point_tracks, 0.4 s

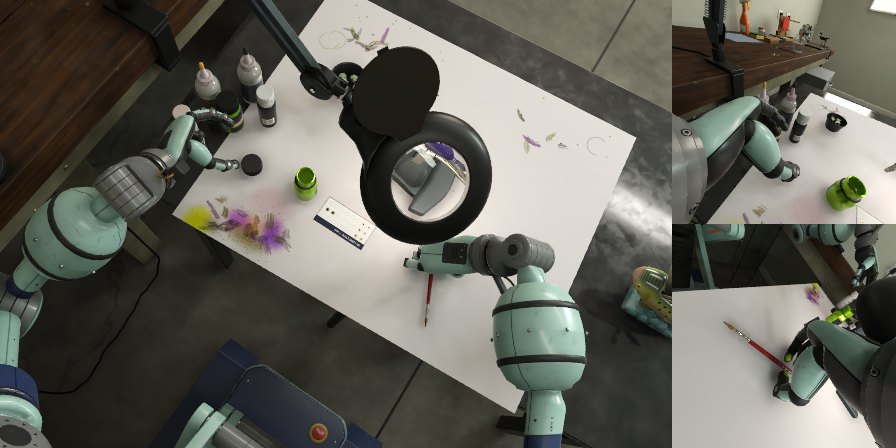R 173 79 1009, -2 18 98, -99 -15 1, 8, tips 17 30 106, 18 64 107, 6 44 74, -10 40 66. L -182 -134 935, 65 6 76, 25 93 -28, 57, tips 15 -11 124, 24 -83 125, 6 -83 125, -10 -40 66. Camera 973, 5 -30 -95
0: (444.6, 258.8, 0.891)
1: (438.0, 267.7, 1.009)
2: (422.7, 265.4, 1.009)
3: (0.017, 0.030, 0.106)
4: (0.018, 0.064, 0.107)
5: (0.006, 0.044, 0.074)
6: (-0.010, 0.040, 0.066)
10: (164.3, 130.0, 0.843)
11: (231.5, 163.7, 0.924)
12: (222.7, 122.9, 0.945)
13: (0.015, -0.011, 0.124)
14: (0.024, -0.083, 0.125)
15: (0.006, -0.083, 0.125)
16: (-0.010, -0.040, 0.066)

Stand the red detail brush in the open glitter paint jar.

0: (445.2, 258.4, 0.890)
1: (436.5, 267.1, 1.008)
2: (425.4, 265.4, 1.008)
3: (0.017, 0.035, 0.106)
4: (0.019, 0.056, 0.108)
10: (164.4, 129.9, 0.843)
11: (231.6, 163.8, 0.924)
12: (222.7, 122.7, 0.945)
13: (0.015, -0.010, 0.125)
16: (-0.010, -0.041, 0.065)
